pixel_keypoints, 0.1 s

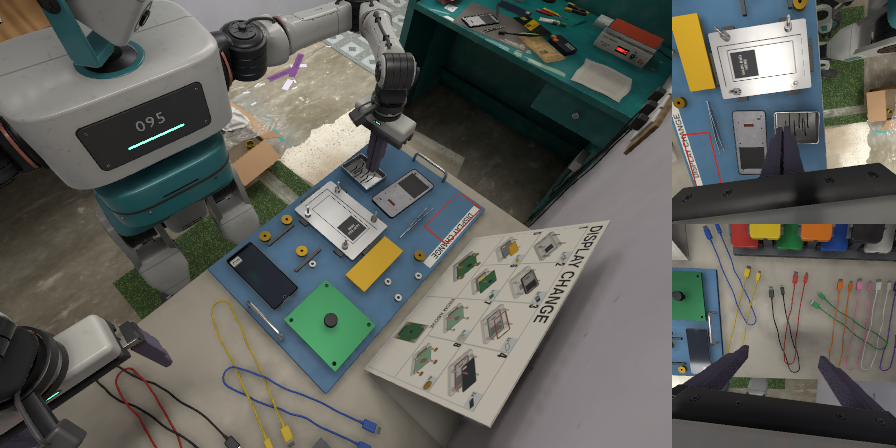R -296 224 468, -8 51 85, -76 52 -39, 128. L 90 -145 862, -7 52 85, -74 -60 30, 2. Base. Camera 1598, 8 -51 -85

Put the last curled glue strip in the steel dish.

R226731500 L538365519528415516532420518 B500500500
